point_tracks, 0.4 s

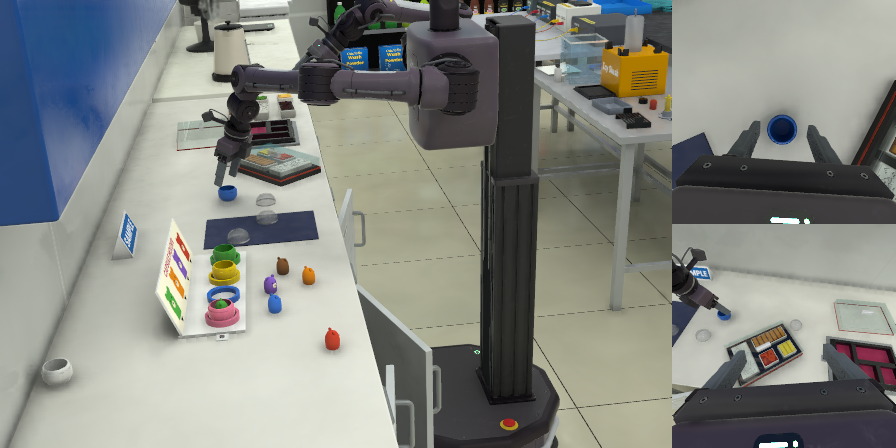R -105 -416 2438, -70 70 14, -29 -46 84, 110. L -291 -125 2249, -27 83 50, 39 -38 84, 67. Base. Camera 1664, -6 -92 -39
0: (327.7, 47.4, 2.421)
1: (304.1, 85.2, 2.383)
2: (292.8, 71.0, 2.493)
10: (234.8, 135.8, 2.189)
11: (233.0, 170.3, 2.285)
12: (216.8, 181.1, 2.212)
base: (0.000, 0.000, 0.000)

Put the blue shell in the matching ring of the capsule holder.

0: (327.6, 47.4, 2.422)
1: (304.1, 85.2, 2.384)
2: (292.8, 71.0, 2.493)
10: (234.9, 135.9, 2.188)
11: (233.1, 170.4, 2.283)
12: (216.9, 181.2, 2.211)
